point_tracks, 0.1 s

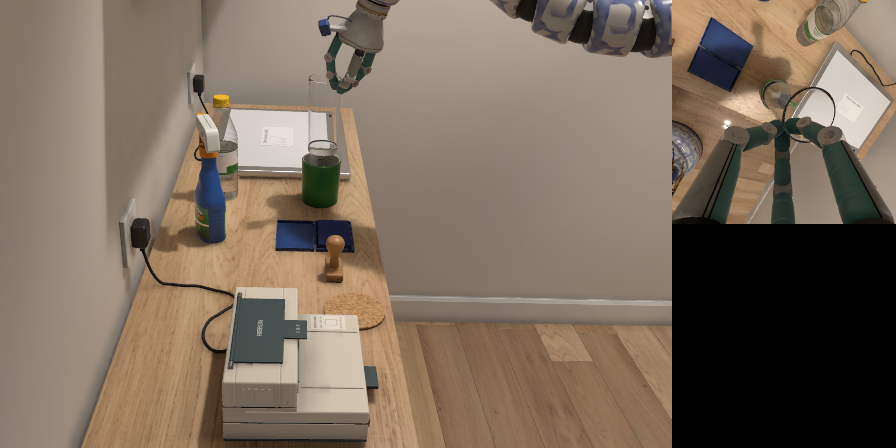R 11 -267 1394, -34 76 56, -5 -61 79, 1, tips 0 -8 146, 9 5 147, -7 1 145. Camera 672, 5 -88 -47
0: (363.2, 27.5, 1.327)
1: (340.8, 86.6, 1.386)
2: (340.2, 81.7, 1.402)
3: (0.000, -0.008, 0.146)
4: (0.009, 0.005, 0.147)
5: (-0.007, 0.001, 0.145)

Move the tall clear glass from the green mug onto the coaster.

0: (364.7, 26.6, 1.318)
1: (341.9, 86.2, 1.376)
2: (341.3, 81.1, 1.393)
3: (0.000, 0.003, 0.140)
4: (-0.009, -0.009, 0.133)
5: (0.008, -0.005, 0.134)
